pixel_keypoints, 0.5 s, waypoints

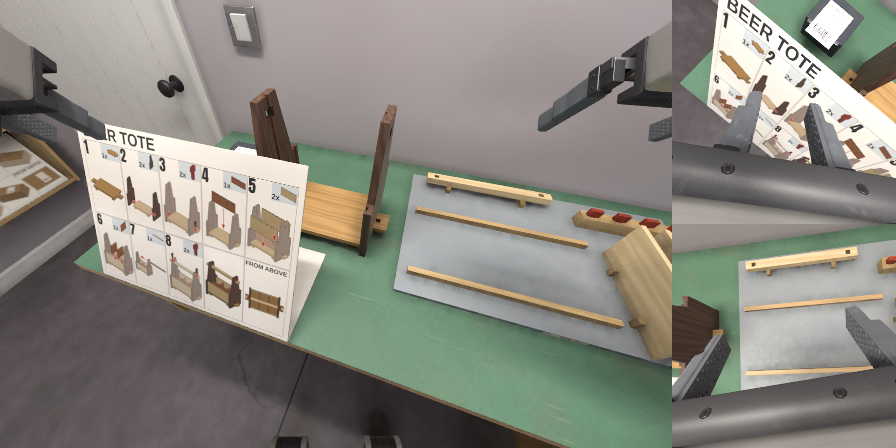R 311 -115 284, 10 6 99, 98 14 -11, 110. L -311 -110 286, -11 7 99, 99 -12 12, 42. Base. Head 0 49. Camera 459, 0 -66 -75

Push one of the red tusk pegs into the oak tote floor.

R901257568723355539837371541 L103239497 B500500500
